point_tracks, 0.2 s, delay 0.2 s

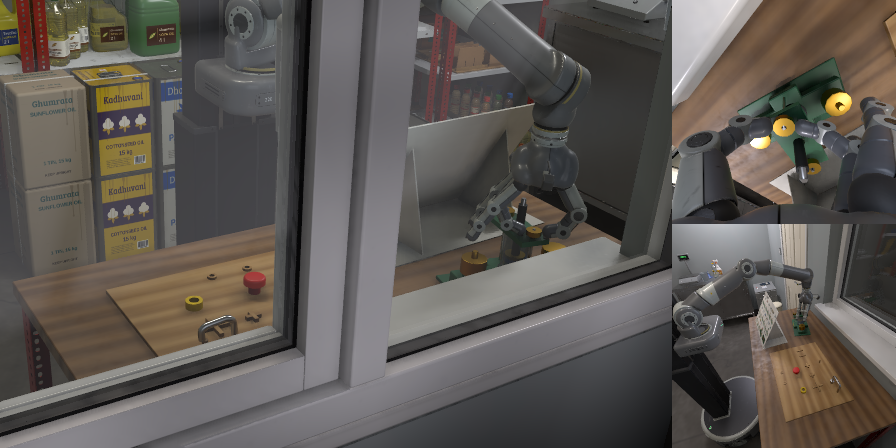R 350 18 1622, -5 90 43, -98 -13 16, 27, tips 0 -26 158, 30 105 171, 0 24 160, -30 105 171. Base. Camera 1641, 6 -90 -43
0: (542.6, 170.6, 1.571)
1: (545.9, 235.2, 1.618)
2: (519.0, 231.6, 1.626)
3: (0.000, -0.026, 0.158)
4: (0.030, 0.105, 0.171)
5: (0.000, 0.024, 0.160)
6: (-0.030, 0.105, 0.171)
base: (0.000, 0.000, 0.000)

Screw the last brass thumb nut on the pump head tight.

0: (542.9, 170.3, 1.570)
1: (543.0, 230.5, 1.634)
2: (521.9, 235.5, 1.610)
3: (0.000, -0.027, 0.158)
4: (0.030, 0.120, 0.161)
5: (0.000, 0.025, 0.160)
6: (-0.030, 0.120, 0.161)
